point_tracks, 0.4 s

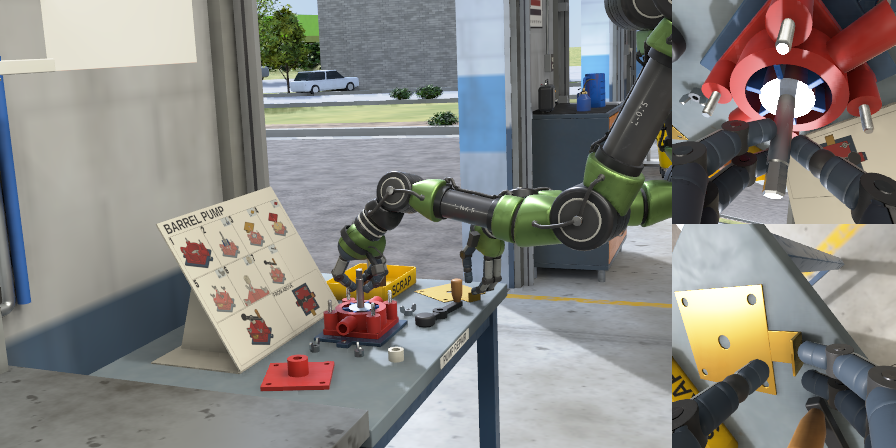R 298 125 1909, -15 84 52, 47 53 -71, 21, tips 0 -19 145, 12 19 146, -12 20 146. L 44 117 1728, -4 72 70, -95 18 -24, 6, tips 0 12 145, 12 -14 145, -12 -8 145. Camera 546, -6 -98 -19
0: (486.9, 234.6, 1.846)
1: (468.0, 275.5, 1.923)
2: (479.2, 286.5, 1.894)
3: (0.000, -0.019, 0.145)
4: (0.012, 0.019, 0.146)
5: (-0.012, 0.020, 0.146)
10: (361.0, 239.5, 1.645)
11: (351.1, 284.2, 1.725)
12: (363.6, 281.6, 1.731)
13: (0.000, 0.012, 0.145)
14: (0.012, -0.014, 0.145)
15: (-0.012, -0.008, 0.145)

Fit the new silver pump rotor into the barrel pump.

0: (486.8, 244.9, 1.850)
1: (469.4, 286.6, 1.924)
2: (477.6, 294.8, 1.902)
3: (0.000, -0.015, 0.144)
4: (0.012, 0.015, 0.146)
5: (-0.012, 0.015, 0.146)
10: (361.9, 227.9, 1.622)
11: (343.9, 275.3, 1.699)
12: (372.2, 269.5, 1.712)
13: (0.000, 0.029, 0.145)
14: (0.012, -0.030, 0.146)
15: (-0.012, -0.031, 0.146)
